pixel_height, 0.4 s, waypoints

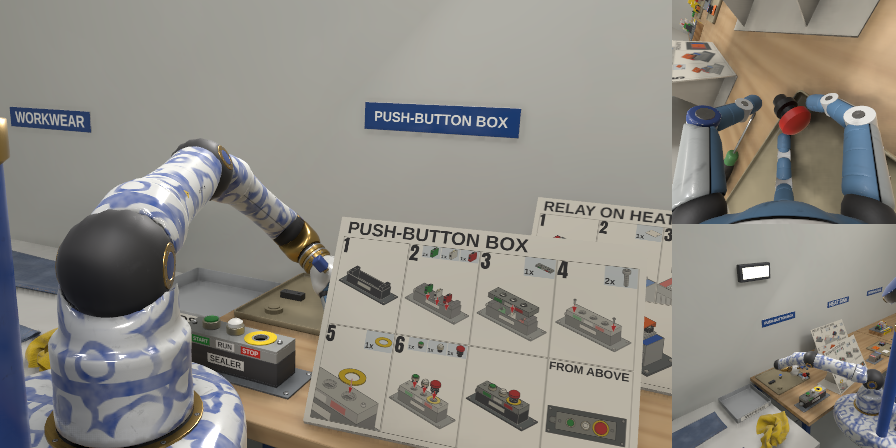R 75 430 1055, 65 54 -53, -51 83 21, 58, tips 0 -37 146, 32 18 146, -32 18 147. Base. Camera 468, 1 23 97, 100 -3 0

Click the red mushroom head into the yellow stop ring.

R370319038500500500486t500507500i493496500m507496500 B500500500
